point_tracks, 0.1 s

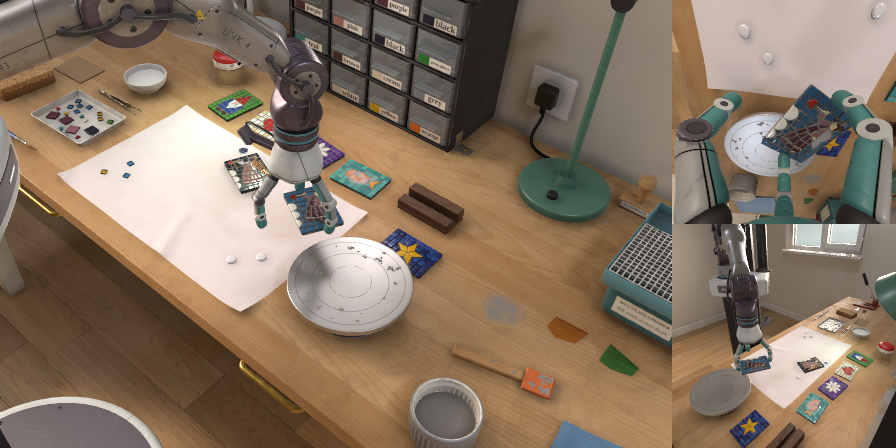R -58 -20 1022, -4 73 68, 89 -28 35, 97, tips 0 -52 124, 49 28 123, -49 28 124. Camera 1561, 2 -72 -69
0: (295.4, 142.3, 0.940)
1: (257.2, 220.4, 1.001)
2: (331.1, 198.3, 1.043)
3: (0.000, -0.052, 0.124)
4: (0.049, 0.028, 0.123)
5: (-0.049, 0.028, 0.124)

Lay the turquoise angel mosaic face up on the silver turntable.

0: (313.5, 168.4, 0.908)
1: (276.2, 242.8, 0.976)
2: (345.5, 227.6, 1.005)
4: (0.040, 0.024, 0.124)
5: (-0.041, 0.024, 0.124)
